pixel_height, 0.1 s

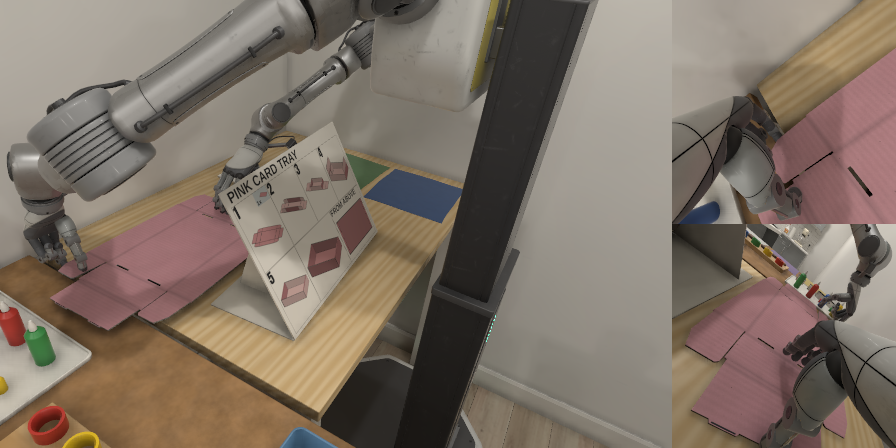R -205 605 1020, -8 99 -15, -48 -17 -86, 104, tips 9 -10 133, 25 112 135, 7 113 135, -11 113 131. L -490 598 718, 37 91 -21, 78 -42 -45, 42, tips 12 -11 130, 17 -91 132, 7 -47 80, -11 -43 71. Base. Camera 630, 4 54 84, 100 -7 0

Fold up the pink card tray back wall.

R241202024500500500499t500503501i500500500r500500500 L073263034500500500499t500500500i500502500m500499501r500500500 B500500500
